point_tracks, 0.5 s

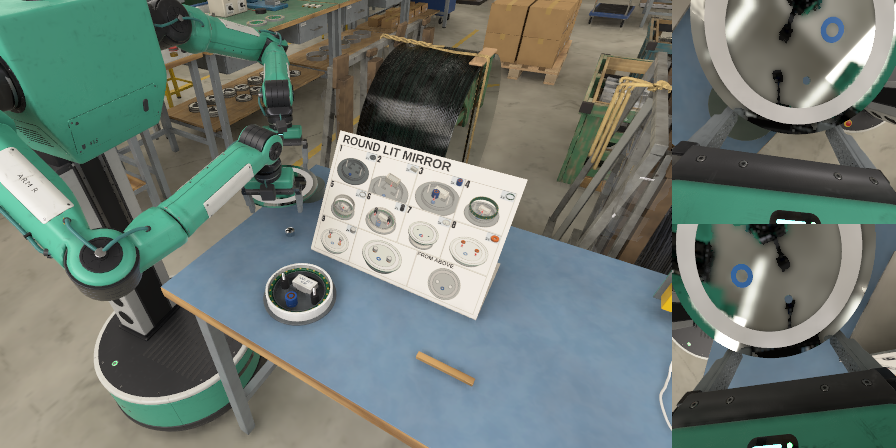R -152 -43 1000, 4 60 80, 100 -1 -4, 110. L -149 -160 1144, 3 89 45, -100 2 2, 110. Base. Camera 686, -2 -77 -63
0: (266.8, 173.0, 0.904)
1: (249.7, 206.5, 1.003)
2: (300.7, 205.8, 0.998)
10: (279.8, 126.3, 1.090)
11: (261.1, 168.4, 1.145)
12: (305.9, 167.3, 1.142)
base: (0.000, 0.000, 0.000)

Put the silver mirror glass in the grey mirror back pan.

0: (250.9, 192.6, 0.847)
1: (231.0, 228.9, 0.936)
2: (285.7, 220.9, 0.953)
10: (249.1, 143.4, 1.018)
11: (232.5, 190.7, 1.060)
12: (280.7, 183.8, 1.078)
